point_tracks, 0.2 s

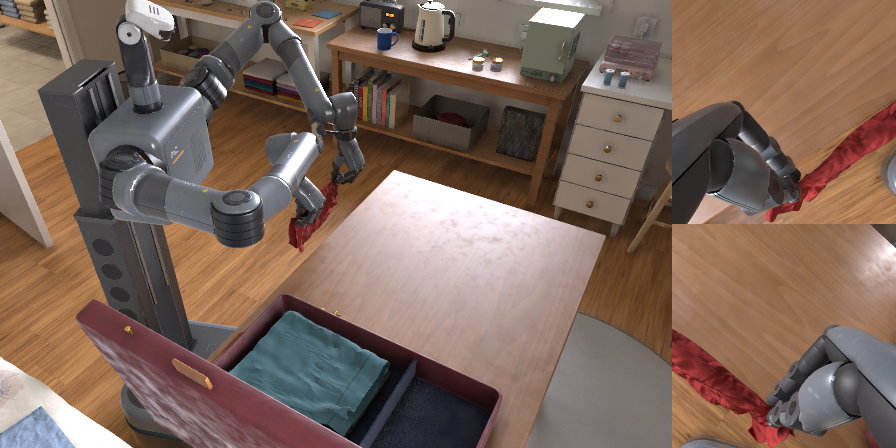R -87 -24 1502, -29 58 76, 86 51 -6, 0, tips 15 37 125, 24 51 125, 6 50 126, -13 47 121. L 4 -130 1638, -44 56 70, -75 -66 6, 0, tips 16 -38 125, 24 -51 125, 6 -50 125, -13 -47 121. Base. Camera 1054, -2 -79 -62
0: (314.3, 185.5, 1.410)
1: (299.4, 212.0, 1.502)
2: (305.8, 215.8, 1.501)
3: (0.015, 0.037, 0.125)
4: (0.024, 0.051, 0.125)
5: (0.006, 0.050, 0.126)
6: (-0.013, 0.047, 0.121)
10: (355.5, 151.6, 1.553)
11: (333.8, 176.2, 1.638)
12: (339.0, 180.7, 1.637)
13: (0.016, -0.038, 0.125)
14: (0.024, -0.051, 0.125)
15: (0.006, -0.050, 0.125)
16: (-0.013, -0.047, 0.121)
base: (0.000, 0.000, 0.000)

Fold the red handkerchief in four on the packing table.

0: (312.8, 189.0, 1.421)
1: (297.8, 214.9, 1.513)
2: (304.2, 218.8, 1.512)
3: (0.019, 0.064, 0.115)
4: (0.023, 0.039, 0.120)
5: (0.006, 0.041, 0.122)
6: (-0.013, 0.048, 0.120)
10: (353.6, 155.4, 1.563)
11: (332.0, 179.3, 1.649)
12: (337.1, 183.9, 1.647)
13: (0.019, -0.061, 0.116)
14: (0.023, -0.037, 0.120)
15: (0.006, -0.045, 0.122)
16: (-0.012, -0.047, 0.121)
